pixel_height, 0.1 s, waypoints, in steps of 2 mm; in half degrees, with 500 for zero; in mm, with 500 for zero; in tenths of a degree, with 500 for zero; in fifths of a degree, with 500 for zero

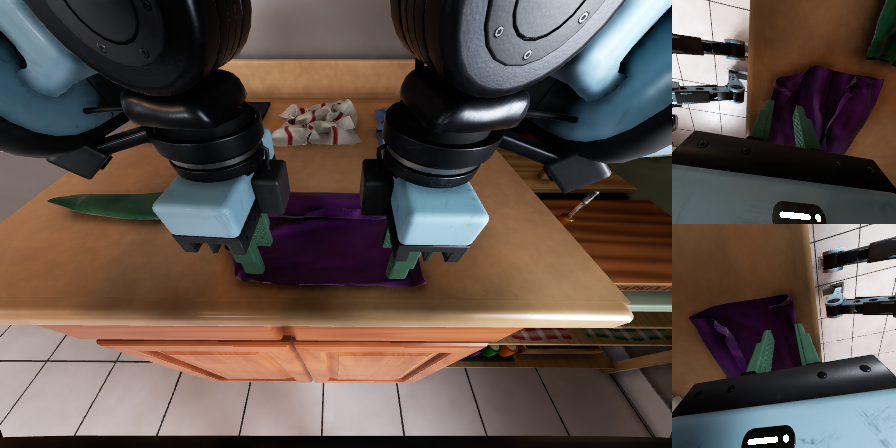R 66 212 142, 0 100 1, -2 1 -100, 30. L -91 215 149, -3 100 -1, 5 1 100, 28. Base. Head 0 49. Camera 1158, 0 75 66, 100 0 0

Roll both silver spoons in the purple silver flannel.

R393255473499500500500 L256251471499500500500 E501500
